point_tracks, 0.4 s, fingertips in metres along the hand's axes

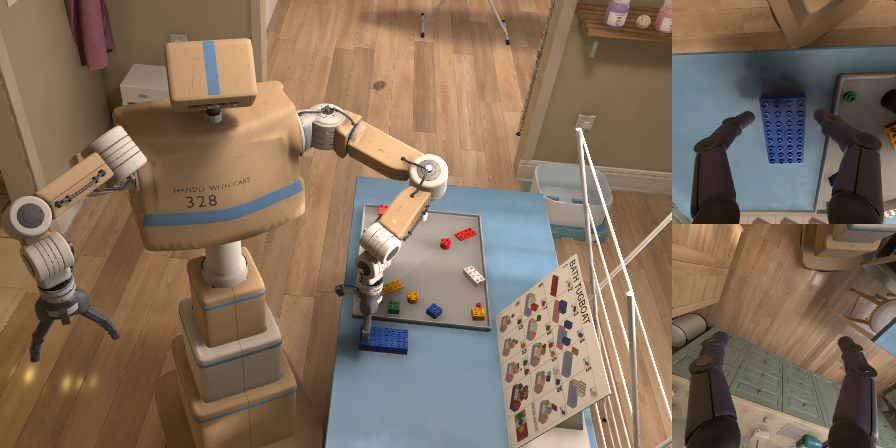R -500 231 1317, -5 75 66, 92 -23 33, 126, tips 0 -74 146, 0 74 147. L 78 268 1788, -4 76 65, 9 -64 76, 70, tips 0 44 146, 0 -43 147. Base. Camera 1431, 5 -75 -66
0: (61.0, 301.3, 1.238)
1: (34.1, 354.7, 1.293)
2: (113.4, 332.9, 1.340)
3 thumb: (0.000, -0.074, 0.146)
4 index: (0.000, 0.074, 0.147)
10: (368.5, 294.1, 1.710)
11: (366.0, 313.1, 1.822)
12: (364.1, 339.4, 1.754)
13 thumb: (0.000, 0.044, 0.146)
14 index: (0.000, -0.043, 0.147)
base: (0.000, 0.000, 0.000)

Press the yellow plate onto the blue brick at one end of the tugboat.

0: (61.0, 301.4, 1.238)
1: (34.1, 354.7, 1.293)
2: (113.4, 333.0, 1.341)
10: (368.7, 291.0, 1.702)
11: (366.2, 310.1, 1.814)
12: (364.4, 336.4, 1.746)
13 thumb: (0.000, 0.043, 0.146)
14 index: (0.000, -0.044, 0.146)
